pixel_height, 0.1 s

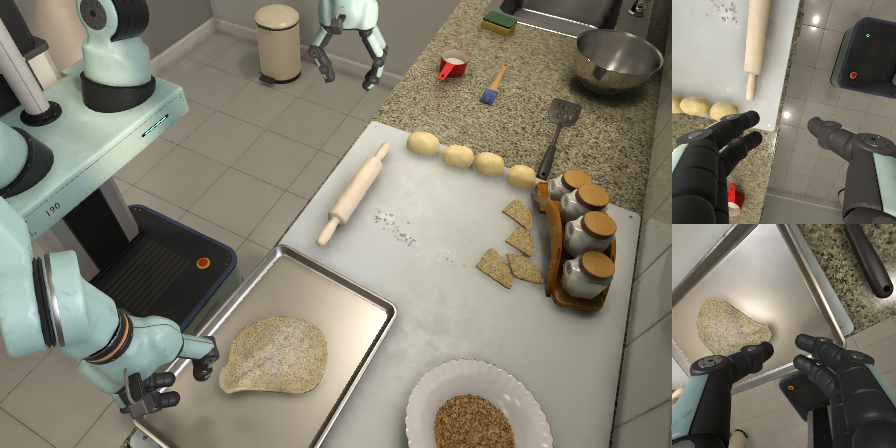R -202 647 226, 20 98 9, -89 22 -39, 27, tips 0 -25 176, 15 24 178, -15 24 178. L 41 555 839, 6 100 -3, -97 7 23, 62, tips 0 43 176, 15 -41 178, -15 -41 178. Camera 735, 2 78 62, 100 -2 0

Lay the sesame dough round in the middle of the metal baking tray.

R172369128501500499501t500500500i500500500m500500500 L348074180500500500501t500500500m500500500
